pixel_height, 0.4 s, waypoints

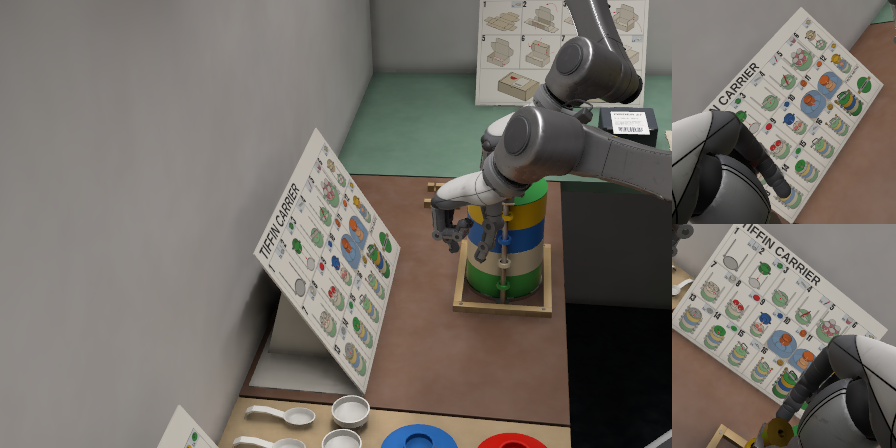R 230 707 1211, 0 100 0, -98 0 19, 12, tips 15 31 134, 17 70 135, 7 48 68, -11 47 60. L 140 688 1018, 0 100 0, 80 0 -59, 13, tips 15 -30 134, 16 -72 135, 7 -47 80, -11 -44 71. Base. Camera 950, -4 53 85, 100 7 0

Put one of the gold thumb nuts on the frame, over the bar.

R506178260500499500503t500498500i500502500m500500500r500500500 L466247262500500500499t501500500i500500500m500500500r500500500 B500500500
